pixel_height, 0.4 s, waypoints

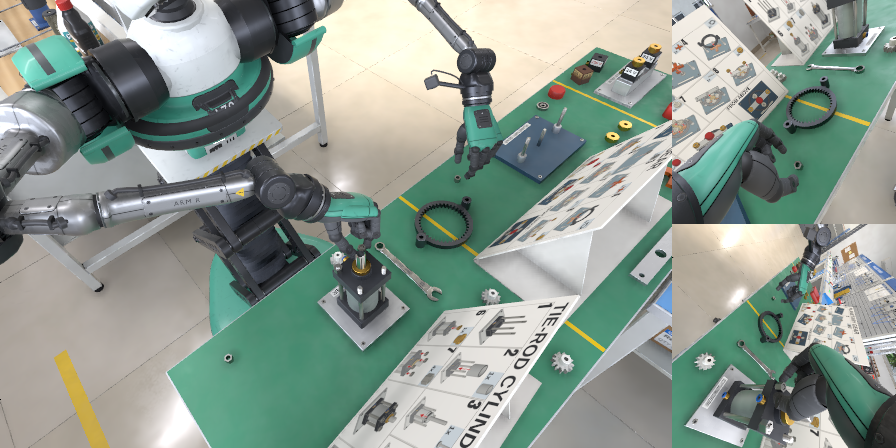R -4 582 387, 21 93 -30, 79 2 62, 7, tips 13 31 124, 16 61 124, 7 45 64, -11 43 56, -23 41 52. L 236 688 664, -13 99 -3, -24 0 97, 21, tips 15 -21 124, 15 -72 125, 6 -43 73, -10 -40 66, -21 -39 59. Base. Camera 733, -6 80 60, 100 8 0

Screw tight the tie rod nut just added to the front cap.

R359246152502461499499t500500500i500498499m500500499r500500500l500500500 L462166045500500500499t500500500i500500500m500500500r500500500l500500500 B500500500
